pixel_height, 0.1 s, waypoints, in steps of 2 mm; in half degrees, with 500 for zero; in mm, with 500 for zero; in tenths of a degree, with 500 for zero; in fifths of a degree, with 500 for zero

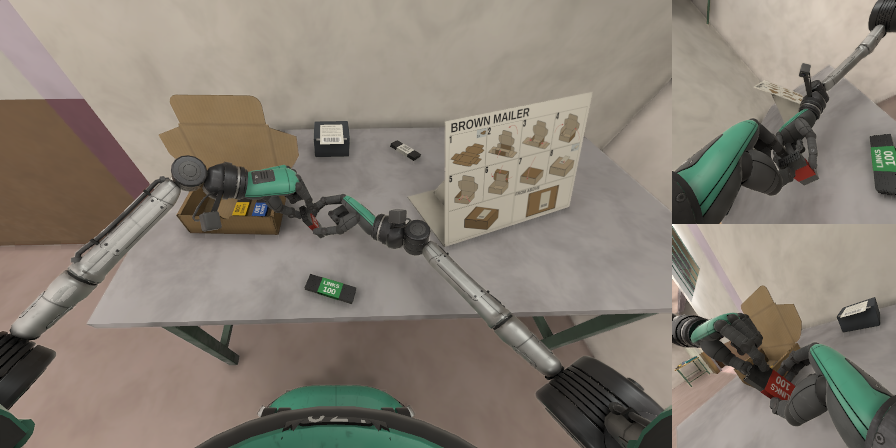R -45 446 365, -93 33 -14, -23 -23 95, 31, tips 15 24 124, 23 70 125, 5 69 125, -10 41 57, -22 41 52. L -69 404 359, 40 91 12, -87 42 -27, 2, tips 15 -34 124, 16 -57 125, 7 -45 63, -10 -43 56, -22 -42 50. Base. Head 0 46. Camera 1321, 0 78 63, 100 0 0

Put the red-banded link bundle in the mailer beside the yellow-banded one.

R315220438498500500485t503531489i499484496m500484494r500500500l500500500 L303210459500500501503t500501500i500498500m500500500r500500500l500500500 B500500500 E501499
